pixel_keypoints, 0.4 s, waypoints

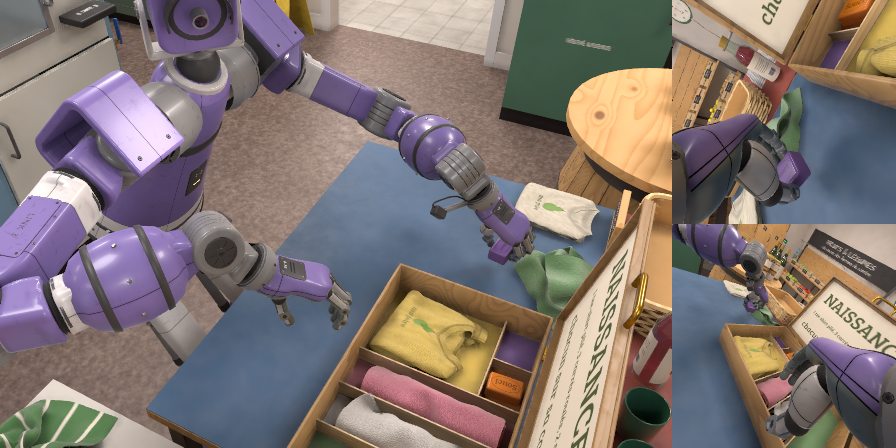R -37 137 914, 10 73 68, 98 -18 4, 52, tips 15 13 124, 21 80 125, 4 81 126, -13 81 122. L 333 48 1200, 18 45 87, -79 -46 40, 34, tips 15 -22 125, 21 -72 126, 4 -71 126, -13 -66 122. Base. Camera 1699, 0 -75 -66

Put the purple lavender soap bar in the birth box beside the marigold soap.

R464552500t500500500i500500500m500500500r500500500 L667485488656521486673535490t500490497i499506499m500504499r500501500 B500500500
